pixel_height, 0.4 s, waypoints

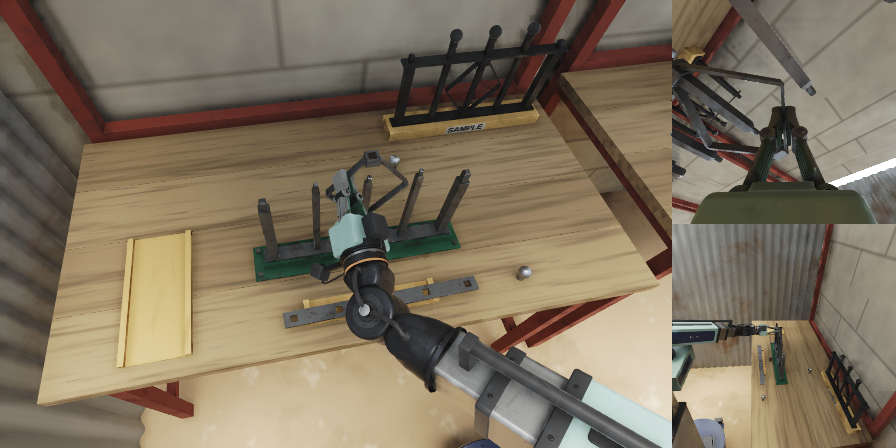R 28 505 390, -20 0 98, -76 -63 -15, 3. Base. Camera 761, 2 85 52, 100 -3 0

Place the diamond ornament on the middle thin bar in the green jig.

R341201199499500500497
